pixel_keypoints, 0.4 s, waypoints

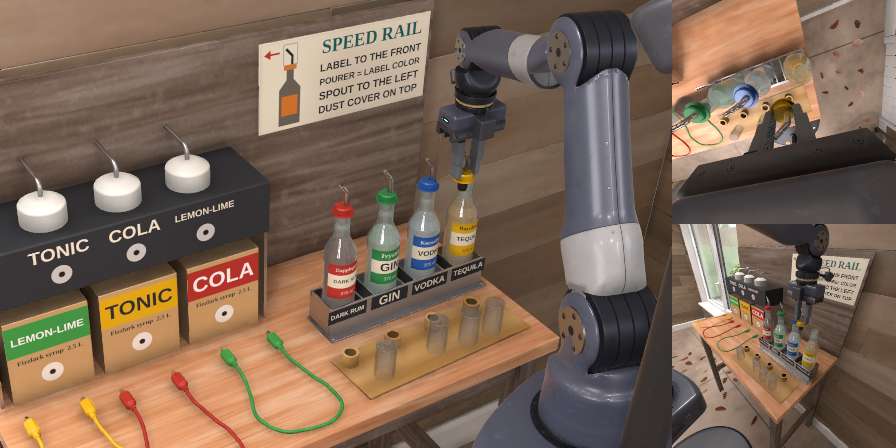R 224 -96 1775, -5 84 54, 85 -25 46, 27. Base. Camera 1125, 5 -84 -53

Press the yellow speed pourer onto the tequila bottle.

R644286516630380519640376512 B500500500
